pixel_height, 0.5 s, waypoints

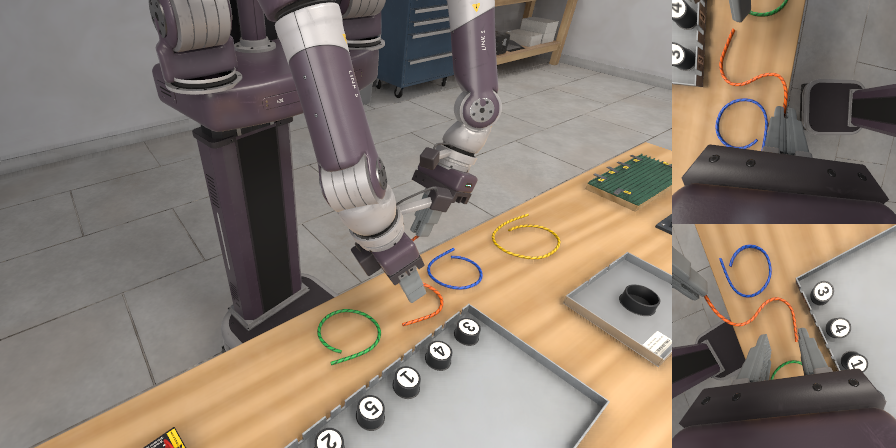R 105 442 451, 39 90 19, 40 2 -92, 40. L 154 453 598, -34 91 -24, -57 1 82, 4. Camera 525, 0 60 80, 100 0 0

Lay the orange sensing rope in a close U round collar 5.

R414278071500500500500 L429220075501497500496
